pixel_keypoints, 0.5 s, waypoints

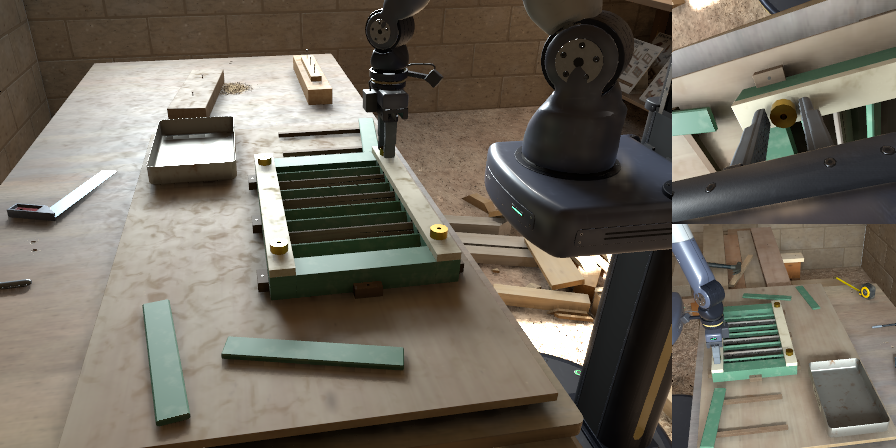R 98 -148 1147, 1 88 48, 18 47 -86, 33. Base. Camera 520, 0 -88 -48

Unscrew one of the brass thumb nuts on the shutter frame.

R552293501549382488551387513 B500500501
